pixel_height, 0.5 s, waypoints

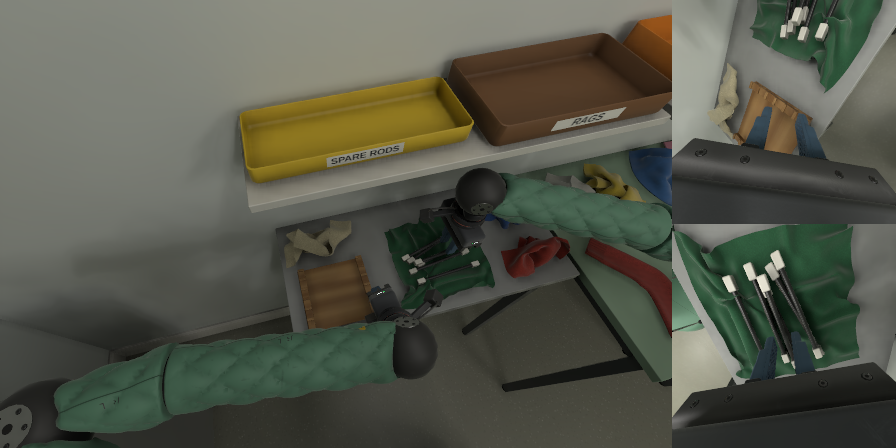R 256 689 363, -1 100 0, -26 0 96, 22. L 79 674 220, -8 79 61, 37 59 -71, 34. Base. Camera 748, -2 85 52, 100 3 0

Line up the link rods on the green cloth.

R439250039498490507497 L379299074 B500500500
